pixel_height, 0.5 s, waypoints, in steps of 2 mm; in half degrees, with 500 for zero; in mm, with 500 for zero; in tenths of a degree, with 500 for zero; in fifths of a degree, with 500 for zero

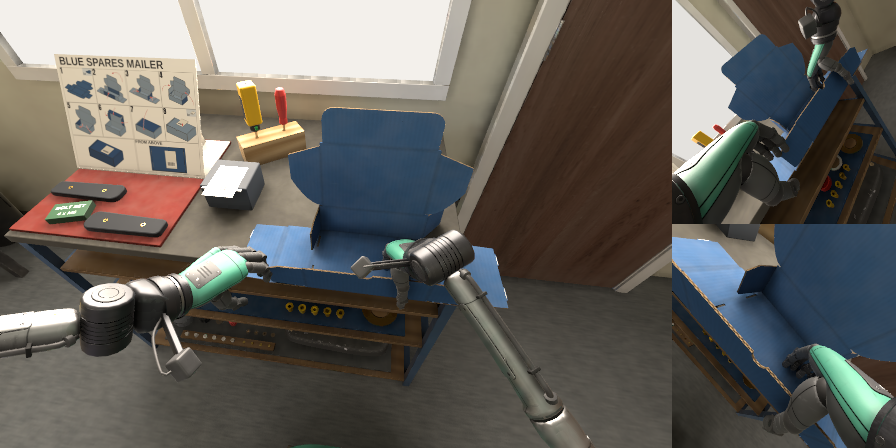R 111 525 317, 2 100 -9, -11 9 99, 79, tips 16 2 125, 21 93 125, 4 98 124, -12 89 122, -27 91 109. L -155 469 275, 18 93 31, -62 36 -70, 41, tips 15 -19 124, 21 -75 125, 4 -75 125, -12 -76 122, -28 -78 109. Base. Head 8 41. Camera 1306, -1 74 67, 100 2 0

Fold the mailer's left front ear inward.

R394286385496500500497t500501500i500498500m500497501r500500500 L266280396489490511501t500500500i500500500m500500500r500500500l500500500 B500500500 E500499
